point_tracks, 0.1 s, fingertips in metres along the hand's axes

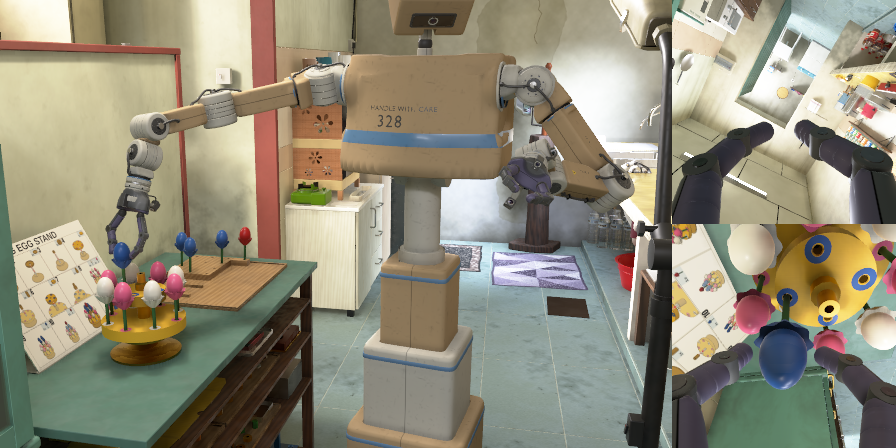R -511 63 1645, -19 98 -8, 87 13 -47, 49, tips 0 -34 147, 0 32 147. L 334 -57 1223, -35 34 -87, 82 56 -11, 16, tips 0 16 146, 0 -16 147. Base. Camera 691, -1 -97 -23
0: (133.3, 200.7, 1.655)
1: (111.9, 247.2, 1.661)
2: (133.0, 251.6, 1.629)
3 thumb: (0.000, -0.034, 0.147)
4 index: (0.000, 0.032, 0.147)
10: (529.0, 172.5, 1.328)
11: (530.7, 196.8, 1.221)
12: (513.6, 185.8, 1.225)
13 thumb: (0.000, 0.016, 0.146)
14 index: (0.000, -0.016, 0.147)
base: (0.000, 0.000, 0.000)

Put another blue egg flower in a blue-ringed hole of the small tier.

0: (133.3, 200.7, 1.655)
1: (111.7, 247.2, 1.662)
2: (133.2, 251.7, 1.629)
3 thumb: (0.000, -0.035, 0.147)
4 index: (0.000, 0.034, 0.147)
10: (528.9, 172.6, 1.328)
11: (530.6, 196.8, 1.221)
12: (513.5, 185.8, 1.225)
13 thumb: (0.000, 0.017, 0.146)
